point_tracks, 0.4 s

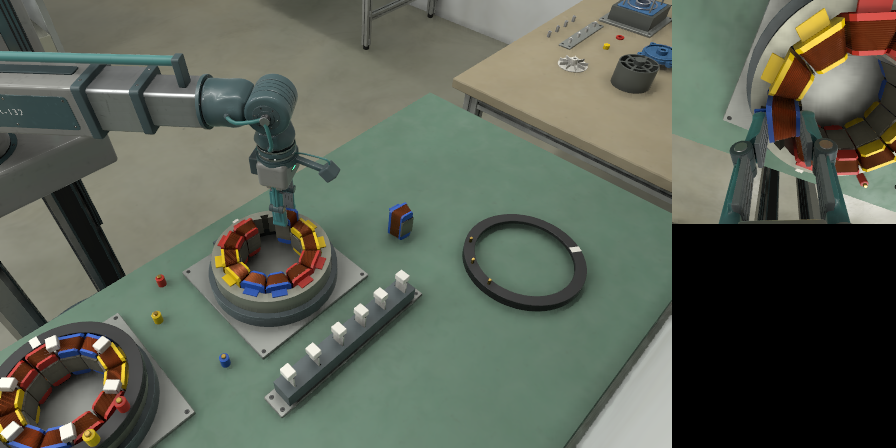R -95 -24 937, 1 69 73, -28 70 -66, 29. Base. Camera 767, -1 -69 -73
0: (277.2, 159.0, 0.850)
1: (287.7, 201.0, 0.953)
2: (278.4, 219.0, 0.921)
base: (0.000, 0.000, 0.000)

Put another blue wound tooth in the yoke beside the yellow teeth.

0: (277.9, 165.8, 0.861)
1: (285.6, 211.6, 0.955)
2: (281.7, 219.3, 0.941)
